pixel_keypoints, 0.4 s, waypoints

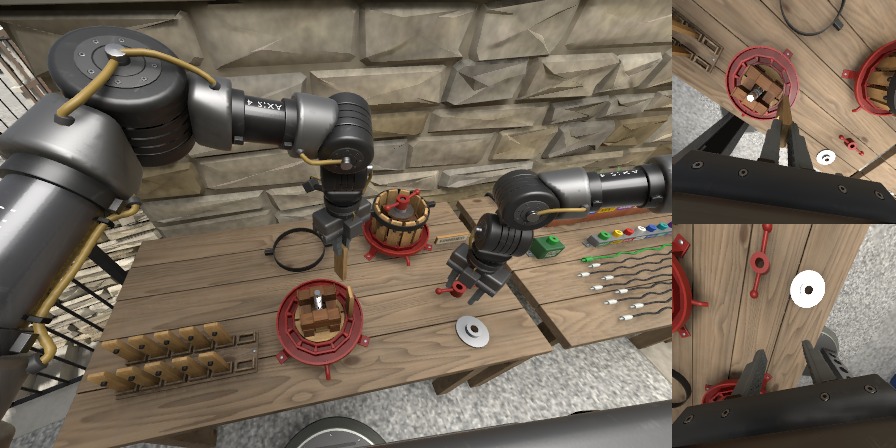R 306 163 622, -1 69 72, 65 55 -52, 50. L 12 52 571, 0 69 72, 81 -42 41, 11. Base. Camera 776, 0 -69 -73

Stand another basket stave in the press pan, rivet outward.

R644555500 L508520643510561619504568628 B500500500
